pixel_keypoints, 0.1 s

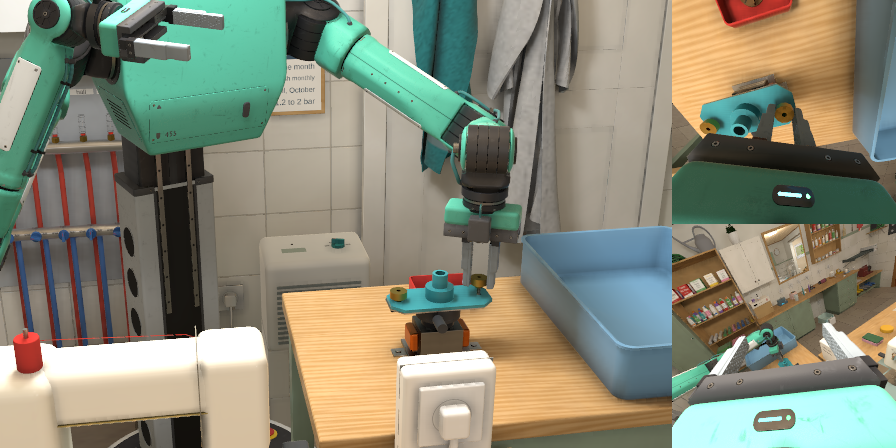R -186 -255 1268, 96 16 -22, -27 51 -82, 110. L 222 84 1448, 0 93 36, 96 11 -27, 26. Base. Camera 733, 0 -93 -37

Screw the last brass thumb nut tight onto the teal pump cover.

R283204500 L646476501648585503634583499 B500500500
